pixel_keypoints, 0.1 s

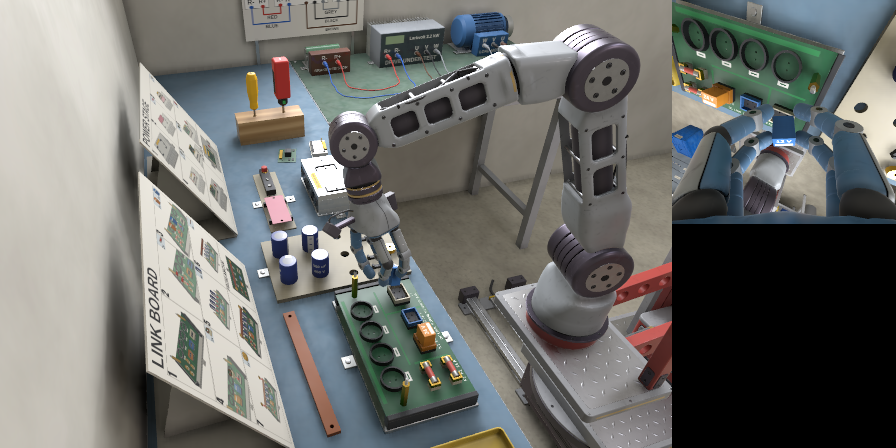R 87 84 910, 24 87 44, -53 -26 81, 21, tips 18 -18 147, 18 19 147, -18 20 147, -18 -21 147. Base. Camera 715, 0 -79 -62

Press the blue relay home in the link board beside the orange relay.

R534506448563592464549572470t500500500i500500500m500494498r500507498
